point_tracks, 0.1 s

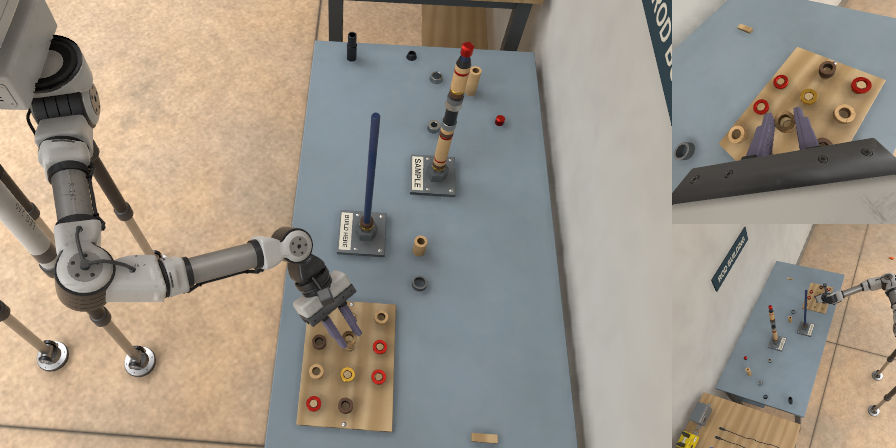R 25 221 1256, 49 82 31, -76 57 -32, 28. Base. Camera 1267, 0 -49 -87
0: (317.5, 287.1, 1.219)
1: (356.4, 327.1, 1.264)
2: (338.4, 342.2, 1.249)
base: (0.000, 0.000, 0.000)

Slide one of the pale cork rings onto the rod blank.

0: (315.3, 267.2, 1.191)
1: (353.9, 310.4, 1.234)
2: (336.0, 324.3, 1.221)
